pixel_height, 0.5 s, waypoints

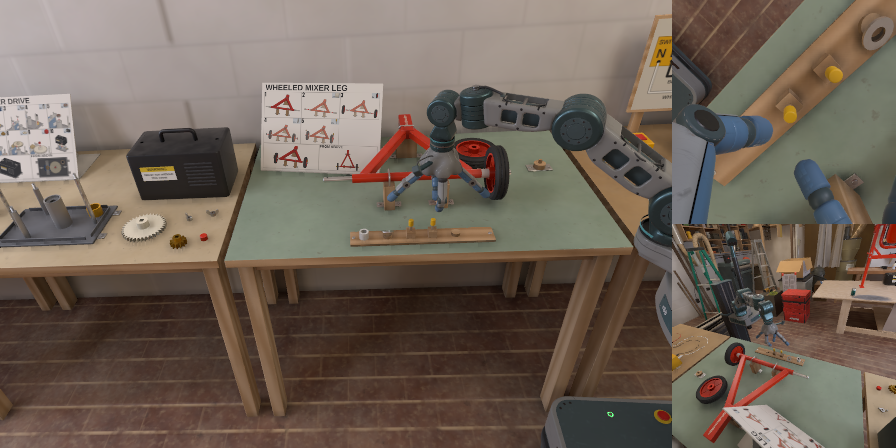R 224 749 1088, 0 100 0, 2 0 100, 32, tips 0 -25 157, 123 0 138, 0 25 157, -124 0 138. Base. Camera 875, -4 60 80, 100 6 0

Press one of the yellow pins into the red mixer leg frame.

R432219061501500500501t500500500i500500500m500500500r500500500
